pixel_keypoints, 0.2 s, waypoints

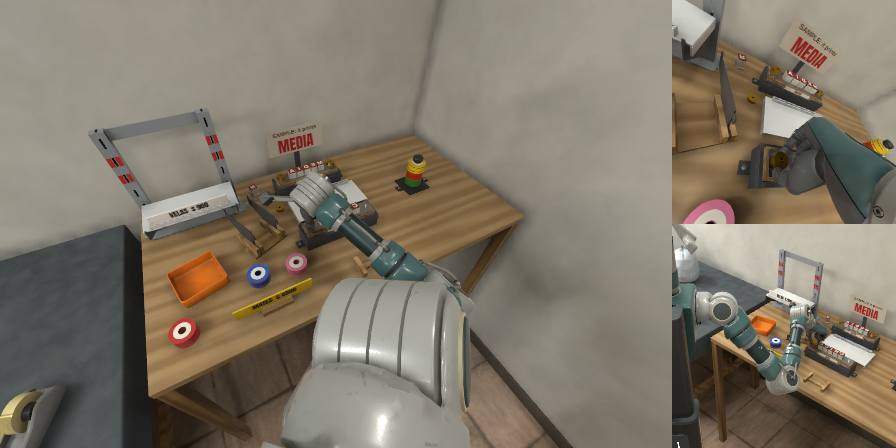R -72 -3 784, -2 69 73, -5 -73 68, 9, tips 15 31 124, 15 65 125, 7 44 65, -10 41 58, -21 40 53. Base. Head -72 47. Camera 1446, 0 -69 -73

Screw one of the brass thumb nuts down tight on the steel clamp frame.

R471447501472503498477490504t500499500i500502500m500500501r500500500l501500500 B500500500 E504501
